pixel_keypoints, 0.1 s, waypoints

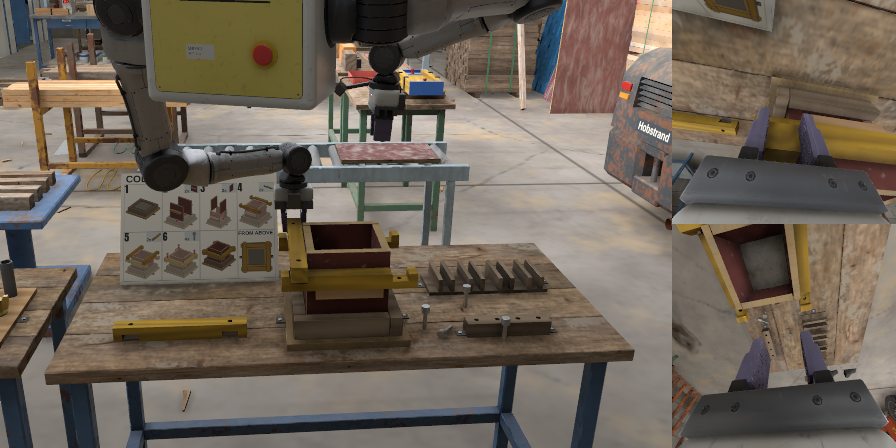R 102 -208 1604, -7 93 35, -10 -36 93, 40. L -107 4 1771, -1 95 31, 99 -2 10, 35. Camera 826, 2 -93 -36

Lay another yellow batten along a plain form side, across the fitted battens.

R548286500545368500541359500 L457443504461511503452511505
